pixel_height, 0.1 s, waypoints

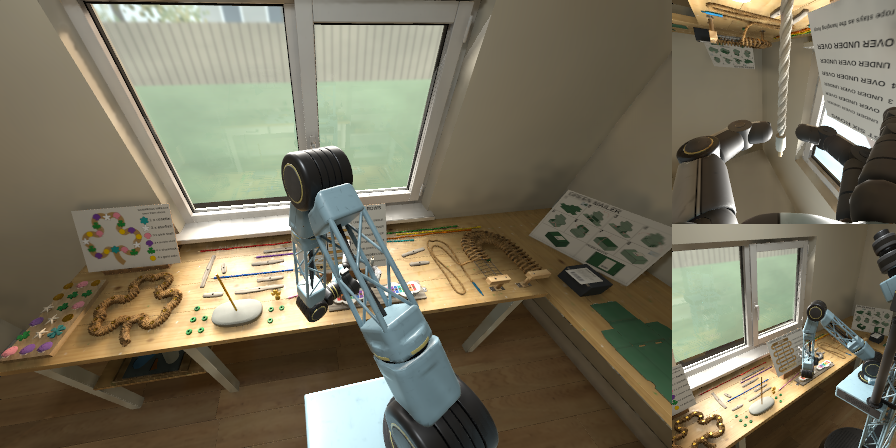R 138 682 566, 79 -1 62, -62 2 79, 28, tips 0 -27 158, 30 125 157, 0 25 160, -30 125 157. Base. Camera 906, 0 65 76, 100 0 0

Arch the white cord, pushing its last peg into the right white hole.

R371263224500500501495t500505500i500500500m500496500r500500500 B500500500
